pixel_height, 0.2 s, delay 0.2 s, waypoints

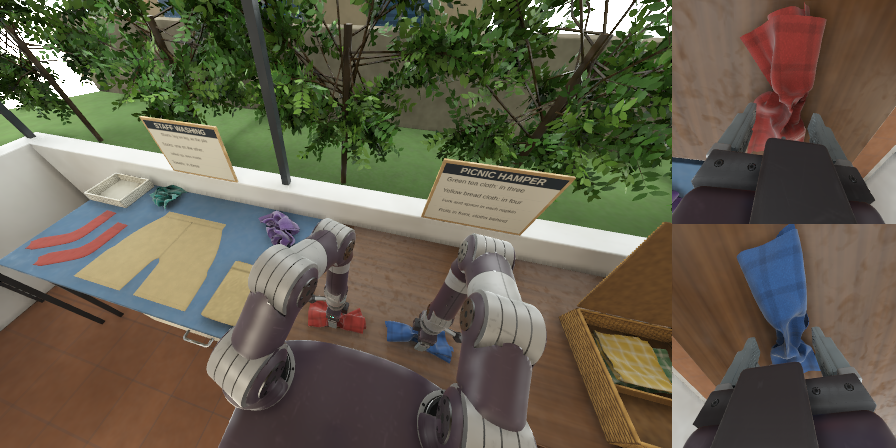R 313 904 247, 1 100 0, 29 -1 96, 76. L 0 906 327, 0 100 1, -29 1 -96, 76. Base. Head 15 48. Camera 959, 0 75 67, 100 0 0

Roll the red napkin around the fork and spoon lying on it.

R421333074501500501499 L335311074499500500499 B501500500
